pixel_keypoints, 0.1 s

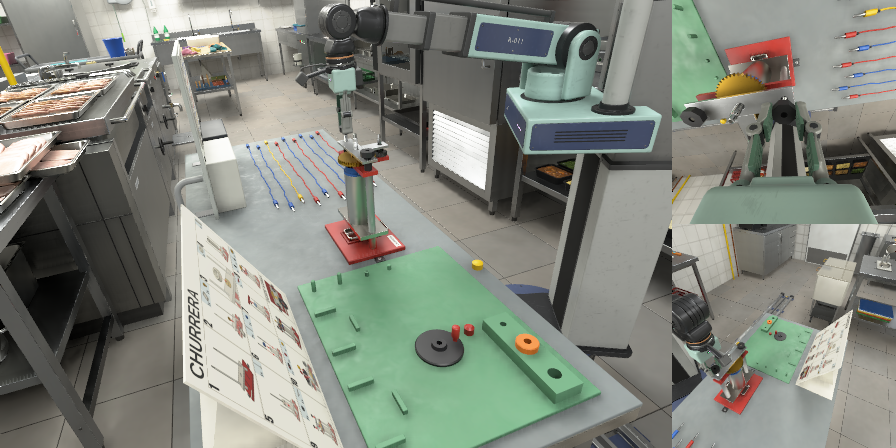R 23 -241 1001, 9 87 49, -19 -47 86, 29. Base. Camera 568, -9 -87 -49

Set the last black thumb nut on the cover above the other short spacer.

R504280504509358516507355492
